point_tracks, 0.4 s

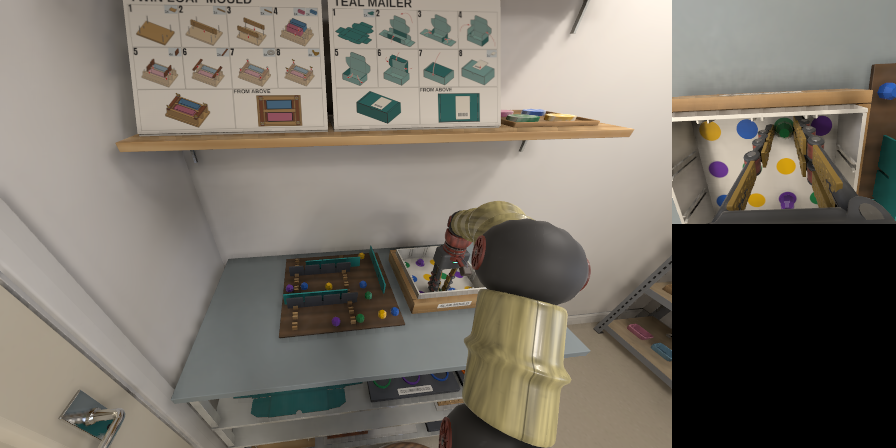R 370 231 833, -1 83 55, -99 5 -10, 31. Base. Camera 707, 0 -83 -56
0: (447.5, 262.6, 0.767)
1: (444.9, 286.8, 0.836)
2: (431.3, 287.9, 0.831)
base: (0.000, 0.000, 0.000)

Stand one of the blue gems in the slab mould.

0: (448.2, 246.6, 0.731)
1: (446.2, 273.1, 0.801)
2: (430.4, 274.3, 0.795)
